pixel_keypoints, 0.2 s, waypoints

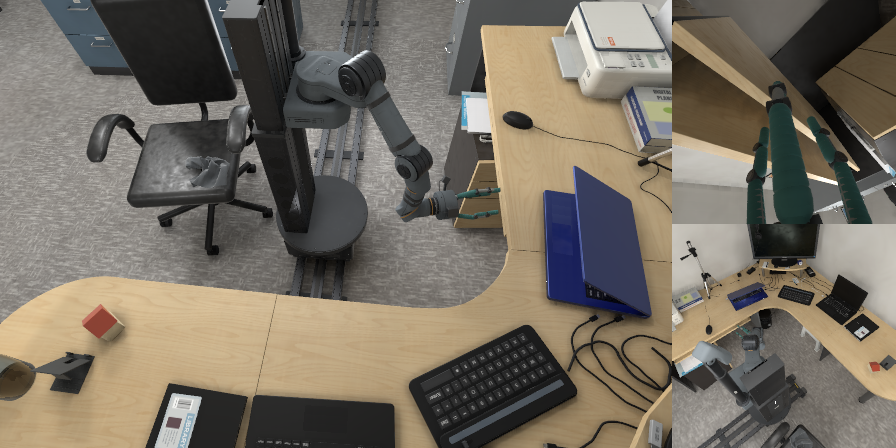R 548 -88 1335, 99 -13 0, 7 54 84, 80. Base. Camera 1738, -6 -53 -85

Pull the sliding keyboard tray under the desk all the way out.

R630470497668450498660475498
